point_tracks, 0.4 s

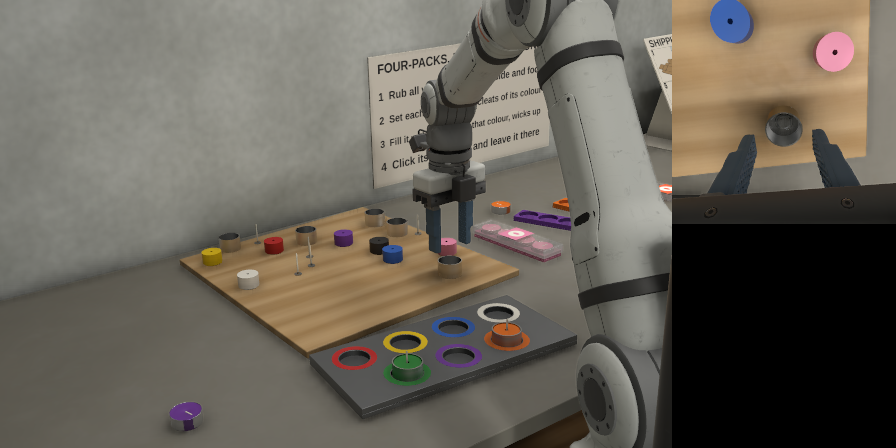R 183 26 1222, 6 94 34, 85 -23 48, 51. Base. Camera 529, -6 -94 -35
0: (448.2, 167.2, 1.181)
1: (431.6, 244.3, 1.205)
2: (465.6, 233.8, 1.239)
base: (0.000, 0.000, 0.000)

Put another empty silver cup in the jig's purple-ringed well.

0: (448.3, 171.3, 1.183)
1: (432.4, 248.0, 1.208)
2: (464.9, 237.8, 1.241)
